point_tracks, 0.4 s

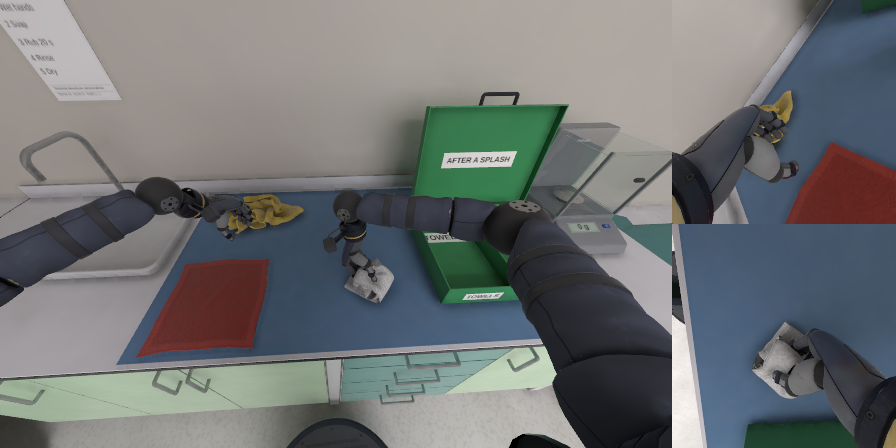R 97 146 611, 68 72 15, -55 36 76, 8, tips 19 39 123, 21 62 125, 4 61 124, -13 58 122, -28 60 109. L -273 14 633, 4 68 73, -45 66 -60, 46, tips 15 -17 124, 21 -77 125, 4 -77 125, -12 -78 122, -28 -80 109. Base. Head -6 43. Camera 1477, 0 -73 -68
0: (340.7, 245.5, 0.594)
1: (373.8, 275.7, 0.601)
2: (367.0, 277.5, 0.622)
3: (0.019, 0.039, 0.123)
4: (0.021, 0.062, 0.125)
5: (0.004, 0.061, 0.124)
6: (-0.013, 0.058, 0.122)
7: (-0.028, 0.060, 0.109)
10: (221.1, 195.2, 0.546)
11: (229.9, 236.2, 0.613)
12: (246.3, 220.4, 0.653)
13: (0.015, -0.017, 0.124)
14: (0.021, -0.077, 0.125)
15: (0.004, -0.077, 0.125)
16: (-0.012, -0.078, 0.122)
17: (-0.028, -0.080, 0.109)
base: (0.000, 0.000, 0.000)
head: (-0.099, 0.750)

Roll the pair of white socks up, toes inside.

0: (341.6, 242.7, 0.585)
1: (372.3, 274.6, 0.603)
2: (360.7, 275.6, 0.633)
3: (0.014, 0.027, 0.124)
4: (0.021, 0.065, 0.125)
5: (0.004, 0.066, 0.125)
6: (-0.013, 0.066, 0.122)
7: (-0.028, 0.068, 0.109)
10: (221.2, 195.2, 0.545)
11: (230.1, 236.1, 0.613)
12: (246.3, 220.4, 0.653)
17: (-0.028, -0.081, 0.109)
